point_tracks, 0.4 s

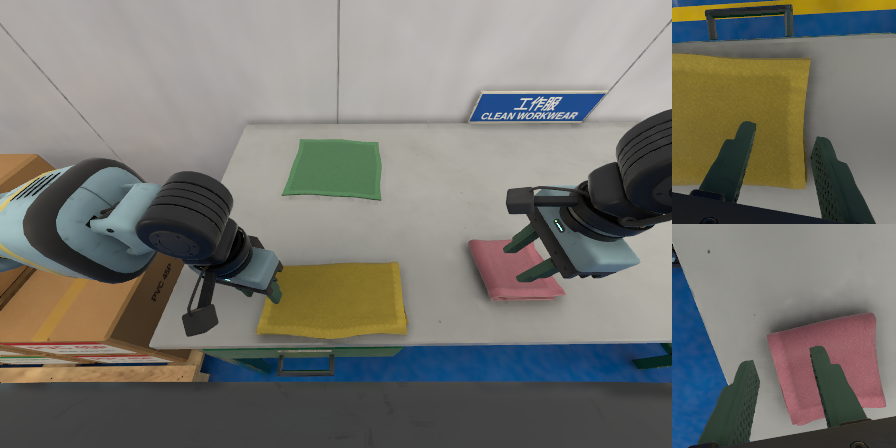R 298 61 369, 0 55 83, -1 -83 55, 40. L -129 120 401, 11 62 78, -96 -14 24, 43. Base. Head 0 52. Camera 1265, 0 -62 -79
0: (588.0, 218.2, 0.269)
1: (528.2, 278.6, 0.352)
2: (511.3, 244.2, 0.385)
10: (229.2, 257.3, 0.308)
11: (245.7, 287.8, 0.409)
12: (277.4, 295.4, 0.393)
base: (0.000, 0.000, 0.000)
head: (0.000, 0.908)

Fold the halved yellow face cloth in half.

0: (630.4, 205.0, 0.278)
1: (562.5, 267.1, 0.362)
2: (542.4, 232.9, 0.396)
10: (230.2, 249.6, 0.315)
11: (246.4, 284.6, 0.413)
12: (279.9, 284.2, 0.405)
